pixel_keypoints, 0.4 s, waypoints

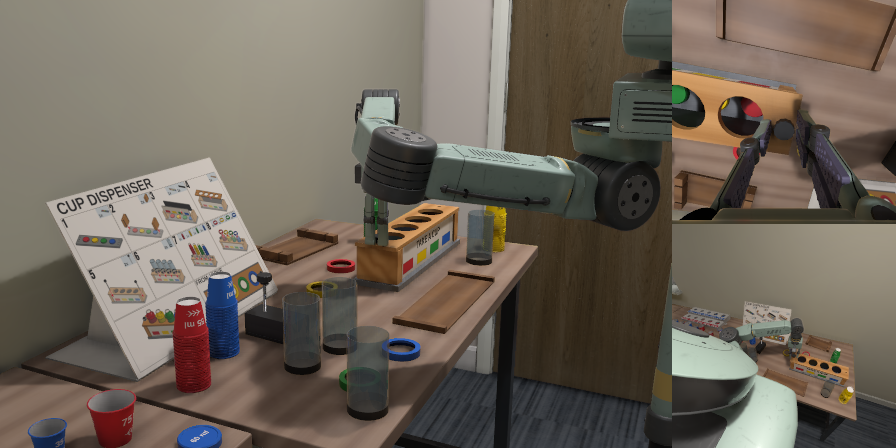R 86 18 1426, 1 97 26, -31 25 -92, 32. Base. Camera 507, -1 -96 -26

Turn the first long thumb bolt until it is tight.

R542422501533507498551515503 B500500500
